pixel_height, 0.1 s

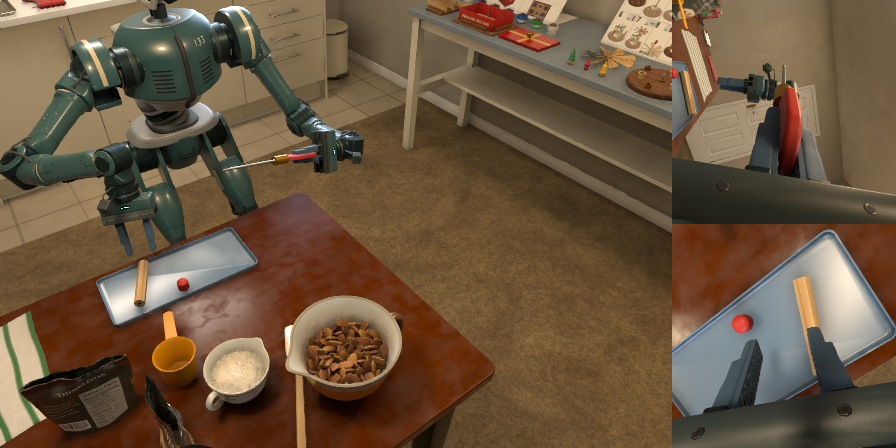R -453 797 864, 13 95 -30, -98 7 -20, 42. L -104 720 1118, -68 -28 -67, -5 -90 43, 10. Base. Camera 922, -1 65 76, 100 1 0

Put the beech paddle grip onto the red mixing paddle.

R133263094497497507500 L297155203500500500490 B500500500
